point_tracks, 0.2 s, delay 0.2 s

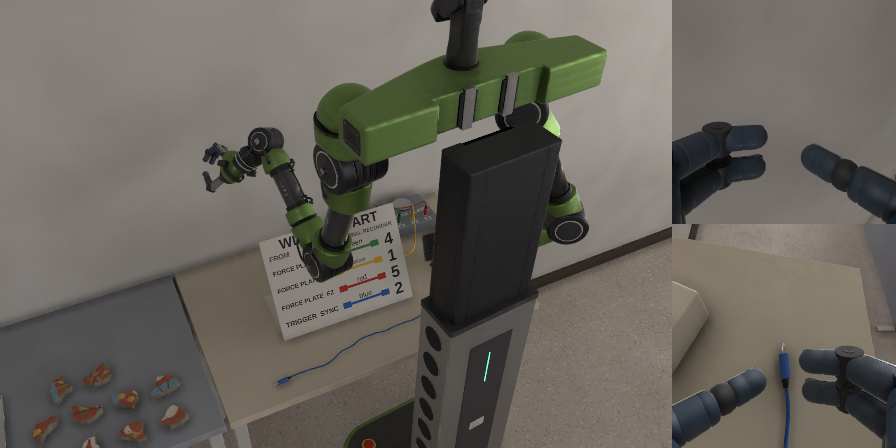R 389 152 1989, 66 50 57, 46 34 -82, 22, tips 0 -21 130, 12 18 131, -12 19 131. L -366 -158 1838, -76 -5 64, -20 97 -15, 22, tips 0 20 129, 12 -19 131, -12 -19 130. Base. Camera 1487, -3 -76 -65
0: (441.2, 254.5, 1.921)
1: (459.3, 270.3, 2.007)
2: (467.9, 275.9, 1.972)
3: (0.000, -0.021, 0.130)
4: (0.012, 0.018, 0.131)
5: (-0.012, 0.019, 0.131)
10: (232.6, 166.4, 1.761)
11: (202.5, 173.7, 1.835)
12: (206.0, 159.2, 1.841)
13: (0.000, 0.020, 0.129)
14: (0.012, -0.019, 0.131)
15: (-0.012, -0.019, 0.130)
base: (0.000, 0.000, 0.000)

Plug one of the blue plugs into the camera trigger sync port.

0: (442.8, 270.6, 1.926)
1: (461.0, 281.2, 2.017)
2: (472.1, 283.1, 1.984)
4: (0.012, 0.019, 0.131)
10: (232.5, 166.4, 1.760)
11: (202.4, 173.7, 1.835)
12: (205.9, 159.3, 1.841)
13: (0.000, 0.021, 0.130)
15: (-0.012, -0.020, 0.130)
